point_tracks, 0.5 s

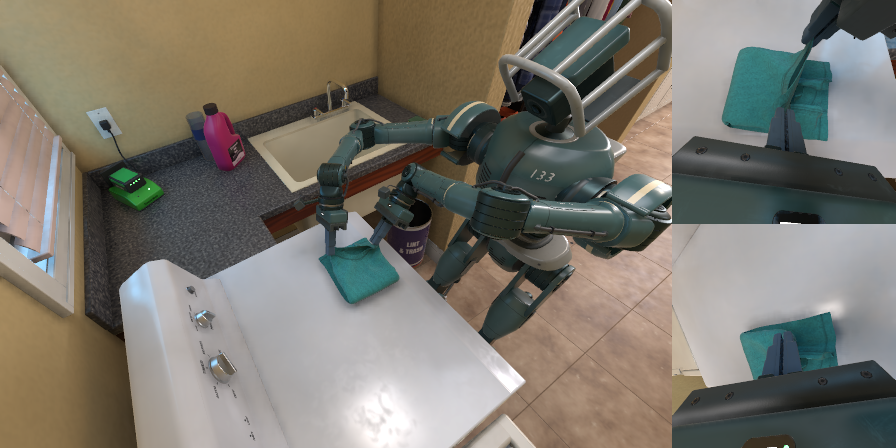R -16 73 863, -2 96 29, -38 -27 88, 2. L 113 45 888, -50 83 24, -40 -46 79, 2. Base. Camera 1686, -8 -70 -71
0: (329.9, 207.3, 0.829)
1: (330.6, 250.5, 0.854)
2: (327.7, 247.8, 0.873)
10: (397.1, 203.2, 0.859)
11: (372.4, 236.9, 0.896)
12: (376.3, 240.7, 0.879)
base: (0.000, 0.000, 0.000)

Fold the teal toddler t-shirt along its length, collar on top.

0: (328.6, 212.8, 0.859)
1: (329.9, 254.8, 0.880)
2: (327.5, 252.5, 0.898)
10: (395.2, 208.2, 0.882)
11: (371.5, 241.1, 0.918)
12: (374.8, 244.5, 0.901)
